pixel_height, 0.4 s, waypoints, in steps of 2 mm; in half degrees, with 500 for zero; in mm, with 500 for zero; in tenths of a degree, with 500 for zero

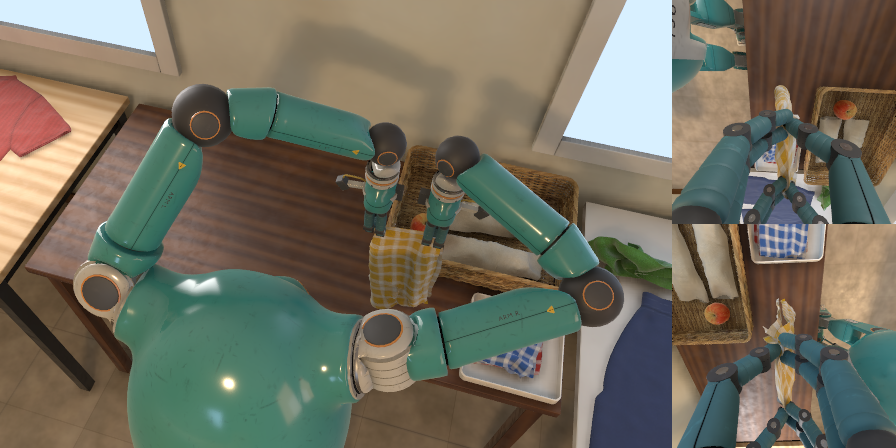R 206 945 646, -2 100 0, -26 0 -97, 0, tips 0 -12 145, 12 2 146, -12 2 147. L 97 944 672, 2 100 0, 27 0 96, 0, tips 0 11 144, 12 1 145, -12 -2 146. Base. Camera 2050, 1 81 58, 100 -2 0

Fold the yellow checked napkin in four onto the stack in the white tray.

R432236553t500506498i500497498m500496498 L376225553t500496498i500501499m500504498 B488430502
